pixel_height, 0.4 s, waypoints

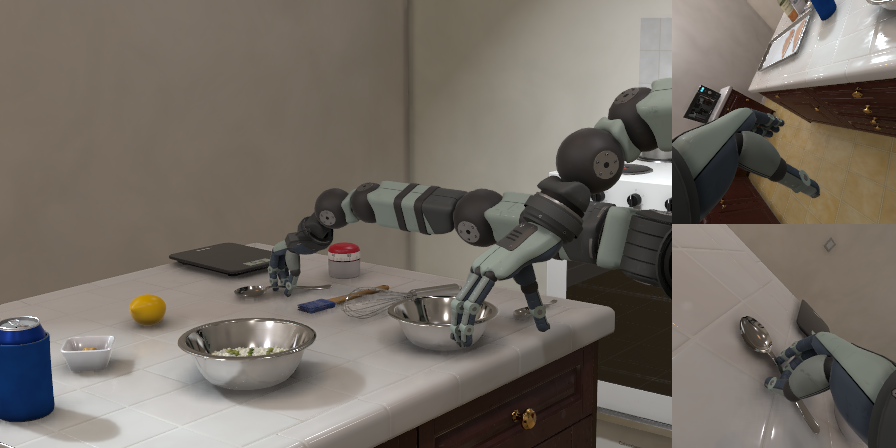R -108 517 1981, -16 99 4, -62 -14 78, 8, tips 13 24 104, 18 55 105, 4 34 92, -10 55 102. L 169 352 1157, 0 100 0, 95 0 31, 81, tips 13 10 103, 18 -89 104, 3 -89 105, -11 -90 102. Camera 531, 0 20 98, 100 2 0

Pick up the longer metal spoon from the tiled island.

R282288012500500500498t500502501i500497500m500500500r500497501 L500326180
